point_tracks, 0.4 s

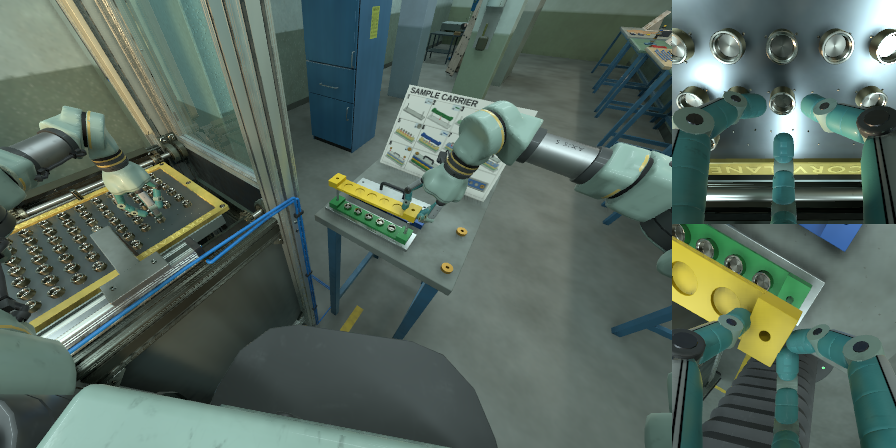R 214 -27 576, -21 57 80, 73 63 -25, 21, tips 0 -37 151, 8 6 141, -6 7 140. L -534 -41 653, 1 68 74, 12 -73 67, 32, tips 0 24 147, 21 -12 147, -20 -12 146. Base. Head 8 47. Camera 532, 0 -68 -74
0: (446.5, 178.9, 0.481)
1: (411.5, 207.7, 0.582)
2: (424.8, 217.7, 0.571)
3: (0.000, -0.037, 0.151)
4: (0.008, 0.006, 0.141)
5: (-0.006, 0.007, 0.140)
10: (122.9, 174.4, 0.565)
11: (157.7, 202.9, 0.670)
12: (145.8, 215.1, 0.635)
13: (0.000, 0.024, 0.147)
14: (0.021, -0.012, 0.147)
15: (-0.020, -0.012, 0.146)
base: (0.000, 0.000, 0.000)
head: (0.140, 0.821)

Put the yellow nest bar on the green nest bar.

0: (446.0, 181.7, 0.484)
1: (413.3, 211.4, 0.583)
2: (421.8, 217.9, 0.576)
3: (0.000, -0.021, 0.147)
4: (0.008, 0.001, 0.140)
5: (-0.002, -0.004, 0.136)
10: (122.9, 174.4, 0.564)
11: (157.6, 202.9, 0.670)
12: (145.7, 215.1, 0.635)
head: (0.138, 0.821)
